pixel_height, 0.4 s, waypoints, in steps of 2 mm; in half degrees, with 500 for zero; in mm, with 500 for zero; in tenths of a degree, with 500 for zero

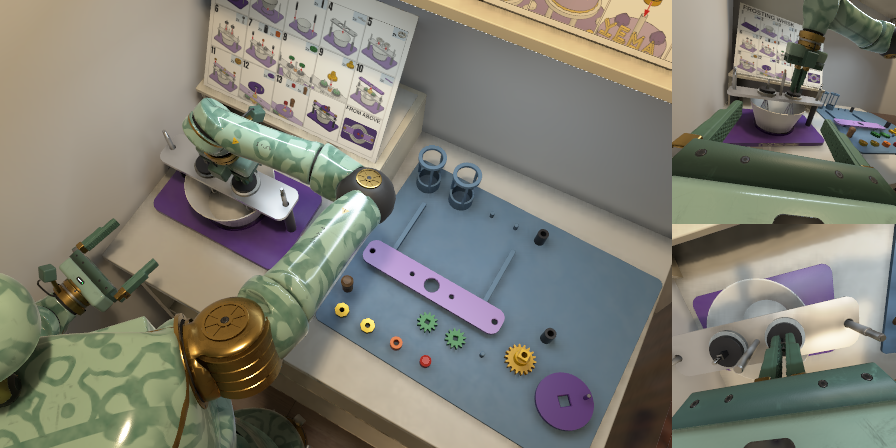R -228 1049 623, 7 99 12, 87 0 -50, 7. L -428 1046 476, 70 -4 72, 72 1 -70, 110. Base. Camera 2025, -4 90 44, 100 4 0

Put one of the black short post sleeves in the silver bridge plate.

R242175488500500500513 L130244489 B500500500
